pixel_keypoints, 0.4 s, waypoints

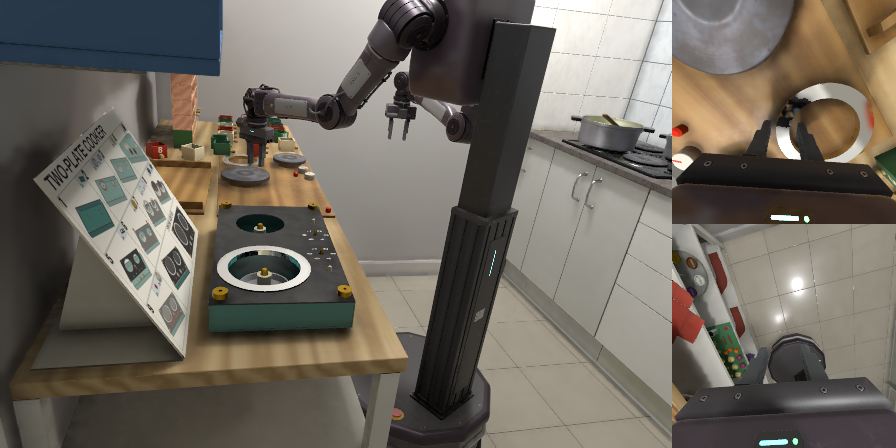R 236 -338 1837, -9 91 39, 99 6 9, 46. L -271 -211 1607, -9 92 39, -85 -27 45, 36. Base. Camera 496, 10 -91 -40

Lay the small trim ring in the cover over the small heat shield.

R564322500551367500568369500 L420353500416404496423407504 B500500500
